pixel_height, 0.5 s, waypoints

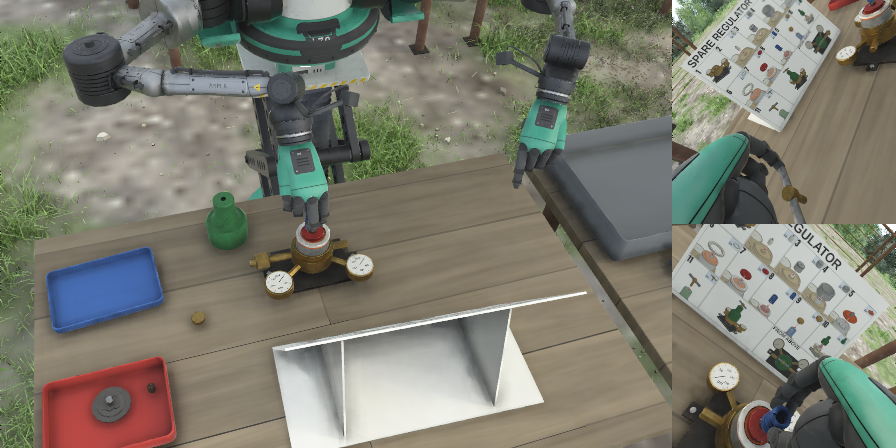R -8 829 718, 0 100 0, 28 0 -96, 16, tips 14 30 125, 24 61 127, 6 61 125, -10 43 56, -22 42 51. L 382 840 857, 0 100 1, 32 -1 95, 43, tips 15 -8 125, 15 -85 125, 6 -45 63, -10 -43 56, -22 -42 51. Base. Camera 982, 3 76 64, 100 -4 0

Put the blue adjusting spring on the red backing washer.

R311218143506500488485t503513497i498490497m500496499r500500500l500500500 L519167142500500500485t501487500i502512500m500500500r500500500l501501500 B500500500
